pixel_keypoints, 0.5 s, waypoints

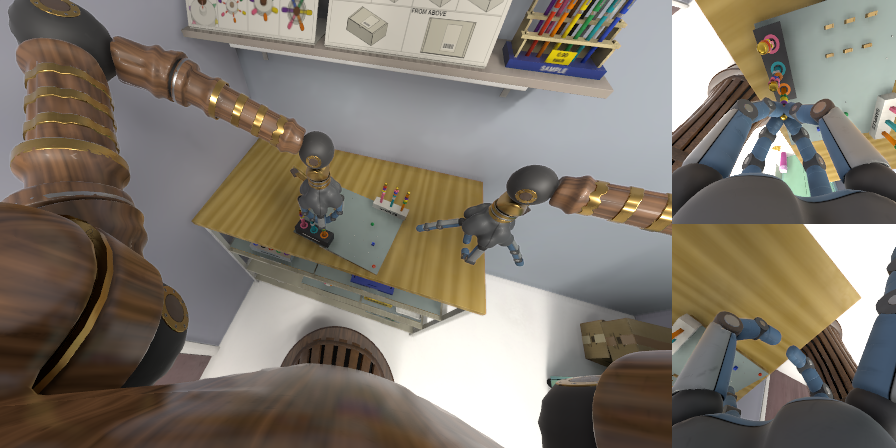R 403 72 701, 0 54 84, -40 77 -50, 18, tips 0 -19 163, 146 0 157, 0 19 163, -146 0 158. L -44 -15 749, 0 54 84, -3 -84 54, 7, tips 0 13 178, 13 0 178, 1 -14 178, -14 0 178. Base. Camera 1620, 0 -54 -84

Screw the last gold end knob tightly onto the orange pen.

R648503500627526500626541500t500500500i500500500m500500500r501500501 L484457499488490493484494505t500495497i493500496m501508496r507500496 B500500500
